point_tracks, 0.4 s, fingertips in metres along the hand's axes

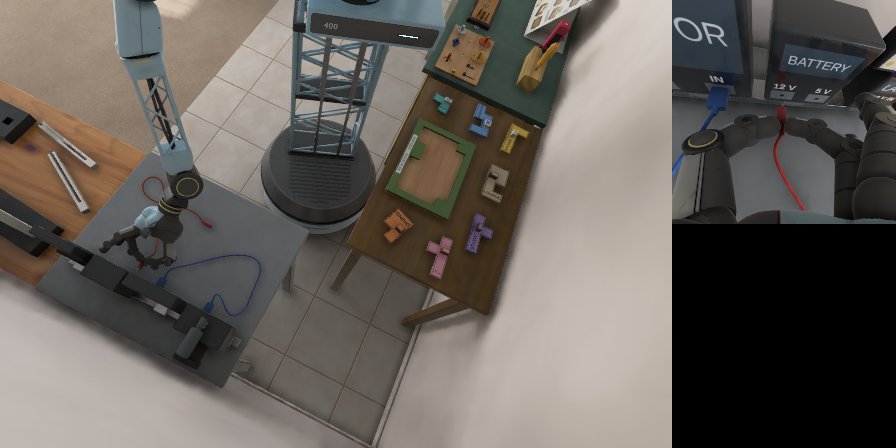R -547 105 1028, -54 80 26, -84 -54 -9, 4, tips 0 -17 159, 30 94 176, 0 10 161, -30 94 176. Base. Camera 1113, 13 -37 -92
0: (159.0, 226.3, 0.997)
1: (145.1, 262.3, 1.029)
2: (137.7, 257.8, 1.027)
3 thumb: (0.000, -0.017, 0.159)
4 index: (0.030, 0.094, 0.176)
5 middle: (0.000, 0.010, 0.161)
6 ring: (-0.030, 0.094, 0.176)
base: (0.000, 0.000, 0.000)

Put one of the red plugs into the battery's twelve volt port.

0: (158.2, 227.1, 0.995)
1: (143.7, 262.8, 1.027)
2: (137.4, 259.0, 1.026)
3 thumb: (0.000, -0.007, 0.153)
5 middle: (0.000, -0.003, 0.153)
